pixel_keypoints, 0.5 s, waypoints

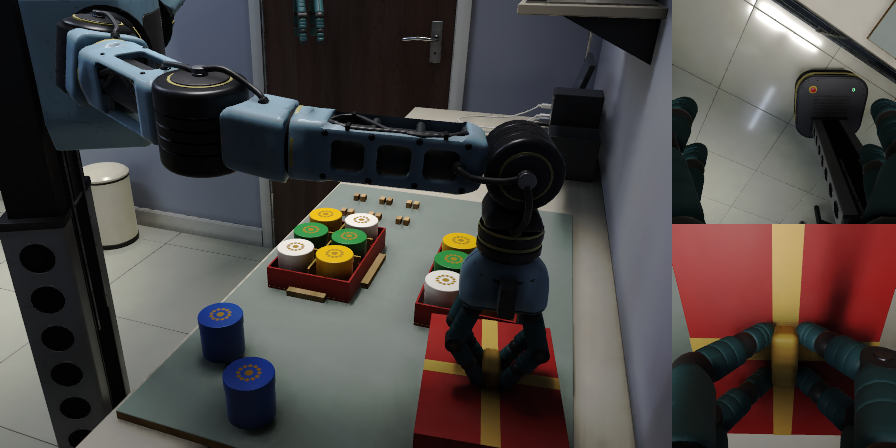R 163 146 604, 0 90 43, 98 9 -18, 12, tips 18 -13 131, 19 15 131, -19 14 131, -19 -14 131. L -62 -427 1289, 0 90 43, 16 42 -89, 112, tips 19 66 131, 19 -66 131, -19 -66 131, -19 66 131. Base. Camera 475, 0 -90 -43

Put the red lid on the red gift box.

R625399544606553539625556541t500522488i500467481m500467480r500532481 L471136500475222500468211500 B500500500
